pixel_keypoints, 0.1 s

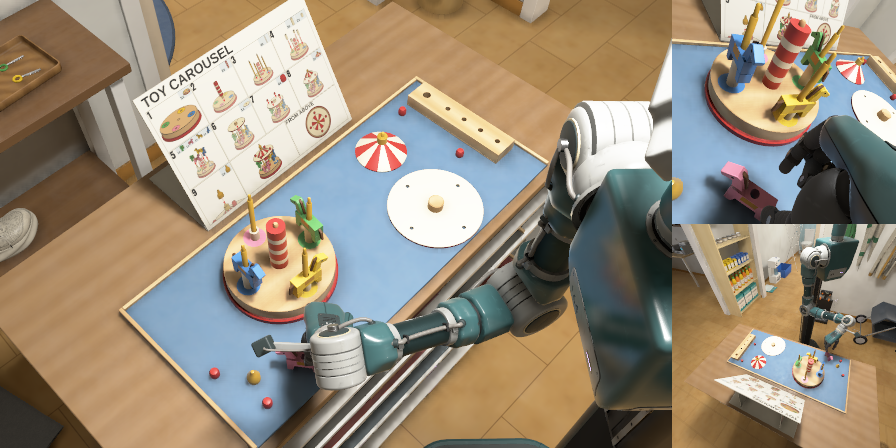R -44 200 1182, -18 55 82, 2 -83 56, 20, tips 15 22 124, 15 72 125, 6 43 74, -10 40 66, -21 39 60. Base. Camera 1193, 1 -56 -83

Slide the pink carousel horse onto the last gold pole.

R484632499472695501474665499t500501500i500500500m500500500r500500500l500500500 B500500500
